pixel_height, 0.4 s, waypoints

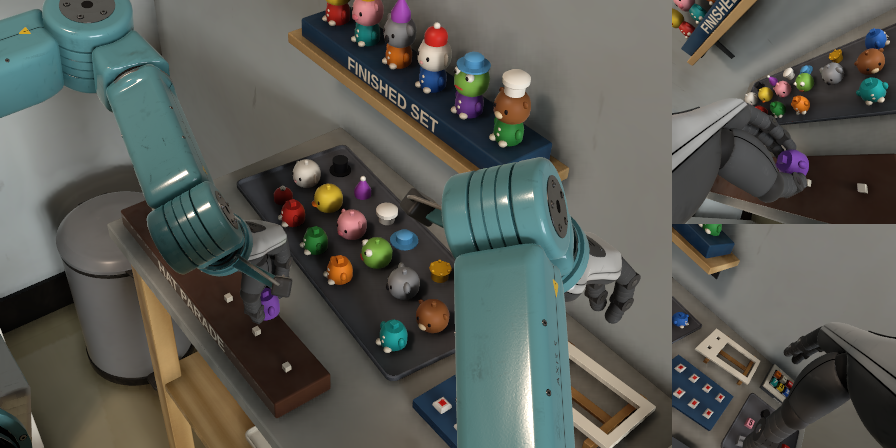R 187 582 517, 0 100 0, 82 0 57, 96, tips 15 -12 123, 21 106 124, 4 106 125. L -84 752 719, 0 100 0, -31 0 -95, 26, tips 16 -25 124, 24 -66 125, 6 -67 125. Base. Camera 832, 0 66 75, 100 0 0

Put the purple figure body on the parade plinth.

R555331250 L253300081500500501486t501487496i499507498m500507498 B500500500
